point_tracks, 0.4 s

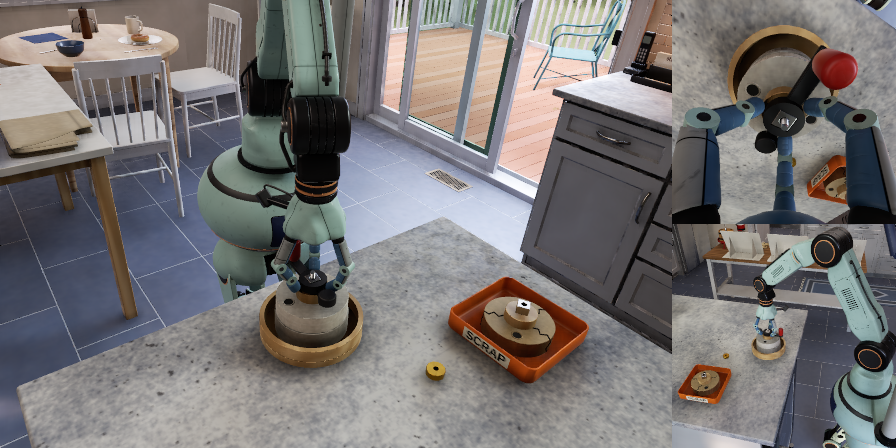R -35 84 803, -5 84 54, 86 -24 46, 46, tips 0 -31 146, 26 17 147, -26 16 146. Base. Camera 617, 5 -84 -53
0: (314.5, 211.0, 0.739)
1: (293.4, 283.0, 0.788)
2: (330.5, 270.6, 0.819)
3: (0.000, -0.031, 0.146)
4: (0.026, 0.017, 0.147)
5: (-0.026, 0.016, 0.146)
base: (0.000, 0.000, 0.000)

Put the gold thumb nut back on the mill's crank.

0: (314.5, 208.7, 0.737)
1: (292.3, 281.4, 0.786)
2: (331.6, 268.4, 0.817)
3: (0.000, -0.032, 0.146)
4: (0.029, 0.016, 0.147)
5: (-0.028, 0.016, 0.146)
